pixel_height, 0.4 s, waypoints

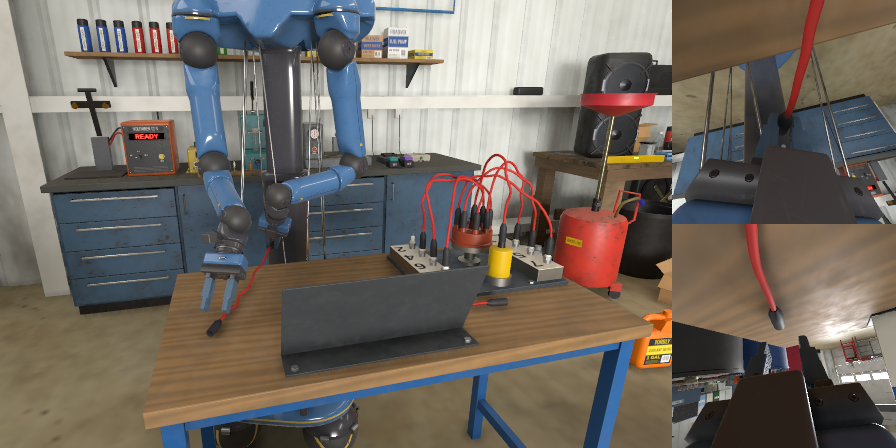R -274 454 837, -9 70 -70, 99 0 -13, 40. L -213 468 1293, -19 85 50, -96 -26 8, 18. Base. Camera 515, 0 30 96, 100 0 0

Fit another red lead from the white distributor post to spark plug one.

R215321018501503500491 L272242047500500500482 B500500500
